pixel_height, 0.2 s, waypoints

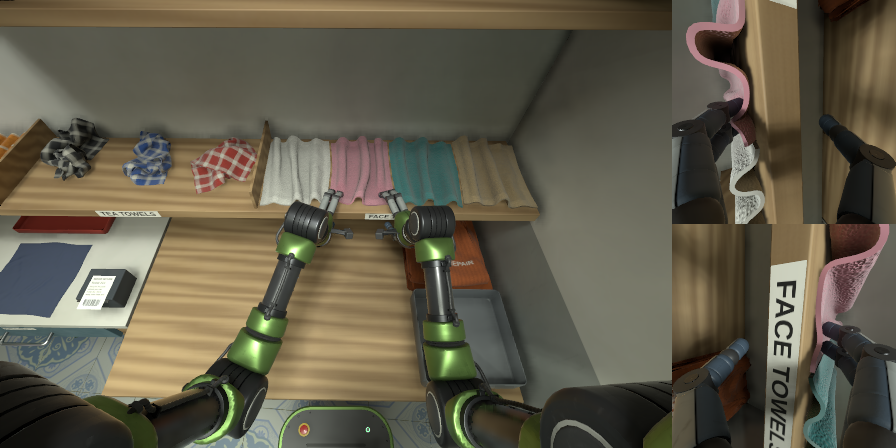R 144 682 530, -28 45 85, -14 -89 43, 80, tips 0 -49 145, 12 48 147, -12 48 146. L -7 681 531, 29 45 84, -15 89 -42, 80, tips 0 49 145, 12 -49 146, -12 -48 146. Base. Head 0 54. Camera 1013, 0 81 58, 100 0 0

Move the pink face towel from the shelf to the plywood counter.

R387214330499499500498t500500500i500497500m500496500 L333214330499501499498t500500500i500505500m500502500 B500500500 E504500
